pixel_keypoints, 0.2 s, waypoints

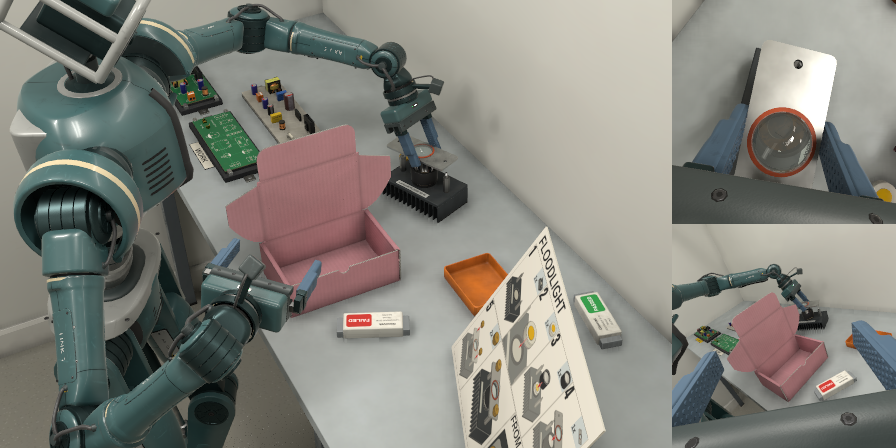R -86 49 1370, 32 -50 80, 94 24 -22, 110. L 183 -145 2047, 38 88 30, -67 48 -57, 58. Base. Camera 1267, -7 -79 -61

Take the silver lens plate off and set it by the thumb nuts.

R403626500 L541286516564367525567343529 B499500500
